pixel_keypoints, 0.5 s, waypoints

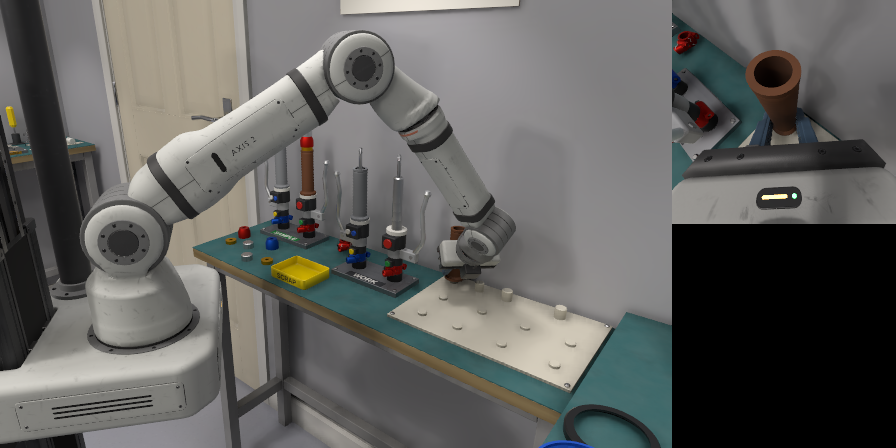R 258 98 1071, -5 38 92, 100 -2 6, 31. Camera 499, 0 -94 -35

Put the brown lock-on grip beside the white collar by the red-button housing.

R630421417609462430630463423
